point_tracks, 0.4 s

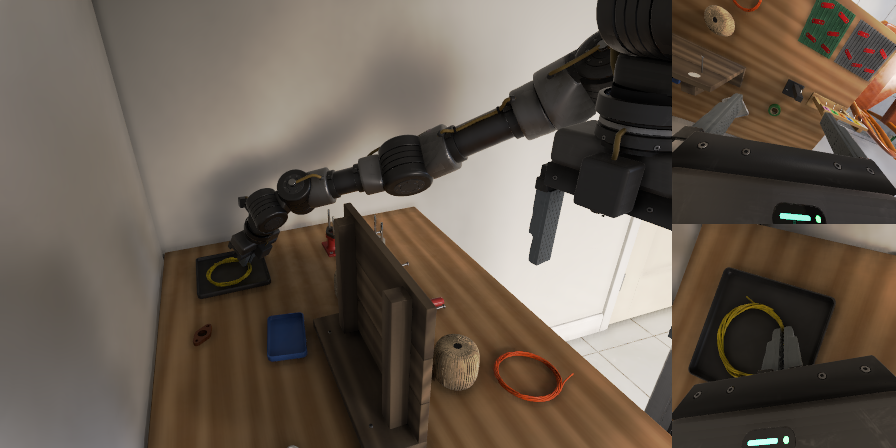R -226 90 1082, -37 58 73, 67 -38 64, 3. L 221 47 356, 5 88 47, 49 39 -78, 110. Base. Camera 597, -5 -88 -47
0: (256.2, 232.1, 0.995)
1: (240.9, 260.9, 1.075)
2: (248.4, 256.9, 1.090)
10: (645.0, 138.8, 0.300)
11: (693.3, 325.6, 0.305)
12: (536.1, 246.8, 0.407)
base: (0.000, 0.000, 0.000)

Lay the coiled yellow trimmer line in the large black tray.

0: (256.0, 231.8, 0.994)
1: (237.7, 262.3, 1.068)
2: (251.2, 255.0, 1.095)
